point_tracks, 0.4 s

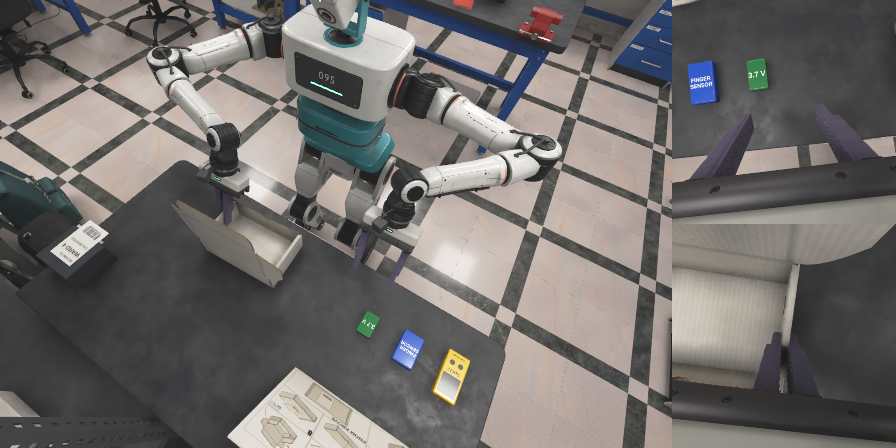R -324 -17 928, -21 74 64, -87 -44 21, 9. L 96 120 805, -21 78 60, -86 -44 27, 86. Base. Camera 847, 6 -52 -85
0: (223.5, 183.6, 0.851)
1: (227.9, 219.2, 0.925)
2: (220.0, 215.0, 0.931)
10: (387.3, 234.7, 0.733)
11: (354.5, 260.5, 0.820)
12: (391.9, 280.7, 0.791)
base: (0.000, 0.000, 0.000)

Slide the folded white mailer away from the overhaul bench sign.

0: (217.7, 191.2, 0.837)
1: (225.3, 228.4, 0.909)
2: (211.6, 220.7, 0.920)
10: (428.1, 276.7, 0.700)
11: (388.3, 298.9, 0.784)
12: (428.3, 322.2, 0.756)
